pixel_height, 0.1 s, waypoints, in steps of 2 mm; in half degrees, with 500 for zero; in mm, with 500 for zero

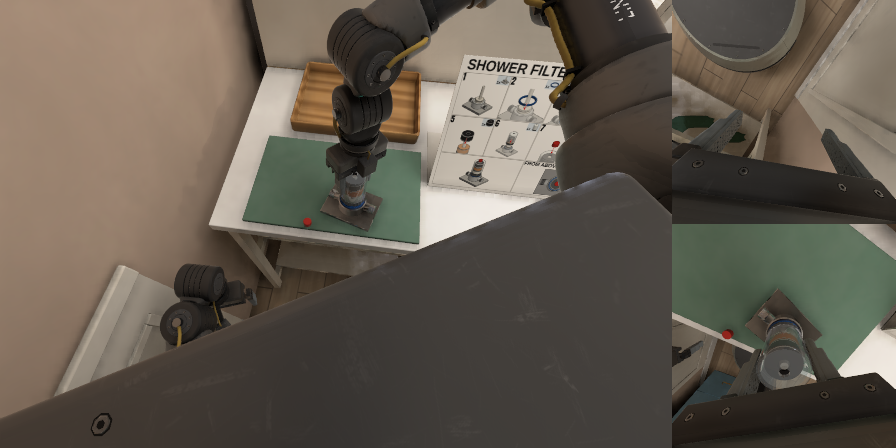R 39 520 355, 0 100 0, 84 0 54, 57. L -280 774 132, -3 100 -5, -97 -4 -22, 110. Camera 1440, 0 90 44, 100 0 0

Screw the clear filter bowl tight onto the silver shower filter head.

R353181459500602500492 L230305333500500500500
